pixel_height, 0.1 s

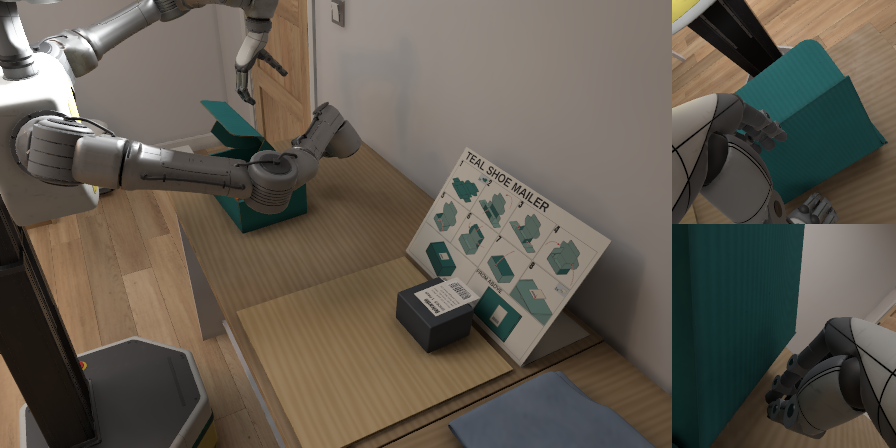R -113 772 1383, -25 93 28, -62 -38 69, 0, tips 18 44 134, 25 55 136, 6 53 135, -12 55 131. L -191 525 1398, 40 88 24, 75 -47 46, 99, tips 9 7 134, 25 -109 135, 6 -109 135, -11 -110 131. Base. Camera 857, 0 57 82, 100 0 0

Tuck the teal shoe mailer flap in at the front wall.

R296168085500501500501t500503499i499497499m500500500r500501500 L259087326500501500499t500500500m500500500r500500500 B500500500
